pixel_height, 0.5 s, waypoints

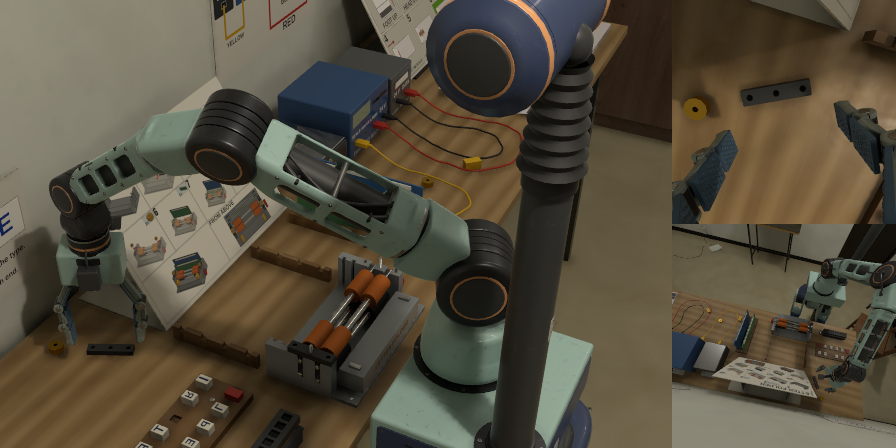R -377 1084 1205, 0 100 0, 100 0 6, 98. Base. Camera 1150, 0 58 81, 100 0 0

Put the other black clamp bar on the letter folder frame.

R106322065500509500500 B500500500
